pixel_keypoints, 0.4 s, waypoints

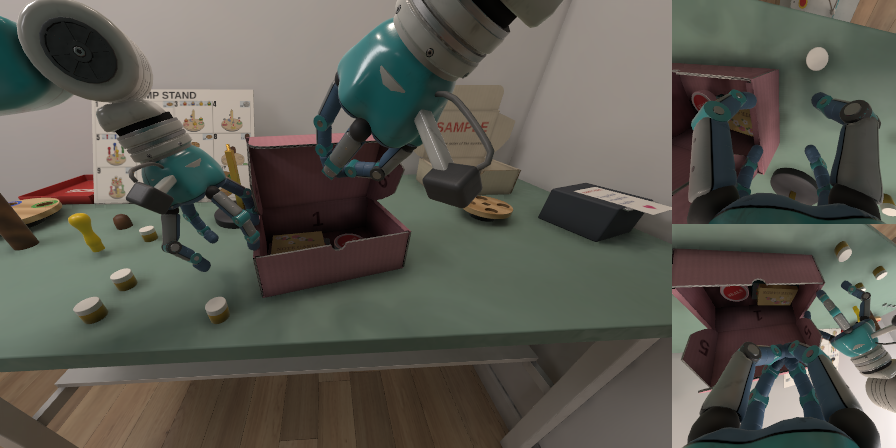R 0 -63 241, -46 37 81, -76 -63 -14, 0, tips 0 -5 120, 5 0 123, 0 5 122, -5 0 121. L -150 21 318, 29 78 55, -44 62 -65, 80, tips 0 47 123, 47 0 123, 0 -46 123, -46 0 123. Base. Head -3 30. Camera 1103, 0 -87 -50

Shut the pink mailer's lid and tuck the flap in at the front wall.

R613313443520455480503432472t500504498i490500494m500490494r509500495 L344418530364574511420500528t500500500i495500502m500492501r499500500 B500500500
